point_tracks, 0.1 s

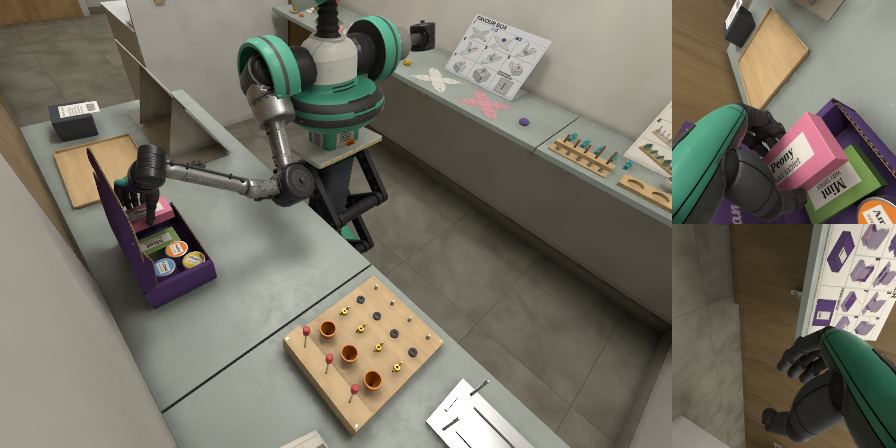R -176 -623 1466, -68 -3 73, -55 67 -49, 44, tips 15 17 124, 21 76 125, 4 76 126, -13 77 121, -28 79 109. L -467 -28 838, -28 77 57, 61 60 -52, 52, tips 15 -14 124, 21 -81 125, 4 -80 125, -12 -80 122, -28 -75 109. Base. Camera 1574, 11 -68 -73
0: (311.6, 69.2, 1.378)
1: (298.5, 74.2, 1.482)
2: (289.4, 81.2, 1.450)
3: (0.015, 0.017, 0.124)
4: (0.021, 0.076, 0.125)
5: (0.004, 0.076, 0.126)
6: (-0.013, 0.077, 0.121)
7: (-0.028, 0.079, 0.109)
10: (142.6, 169.2, 0.770)
11: (149.3, 220.2, 0.819)
12: (139.8, 203.1, 0.856)
13: (0.015, -0.014, 0.124)
14: (0.021, -0.081, 0.125)
15: (0.004, -0.080, 0.125)
16: (-0.012, -0.080, 0.122)
17: (-0.028, -0.075, 0.109)
base: (0.000, 0.000, 0.000)

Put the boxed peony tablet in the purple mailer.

0: (311.6, 69.2, 1.378)
1: (298.6, 74.2, 1.482)
2: (289.4, 81.2, 1.450)
3: (0.015, 0.016, 0.124)
4: (0.021, 0.075, 0.125)
5: (0.004, 0.076, 0.125)
6: (-0.013, 0.077, 0.122)
10: (144.7, 173.4, 0.761)
11: (150.8, 222.9, 0.814)
12: (142.7, 209.3, 0.844)
13: (0.016, -0.053, 0.113)
14: (0.021, -0.059, 0.122)
15: (0.005, -0.067, 0.122)
16: (-0.012, -0.075, 0.121)
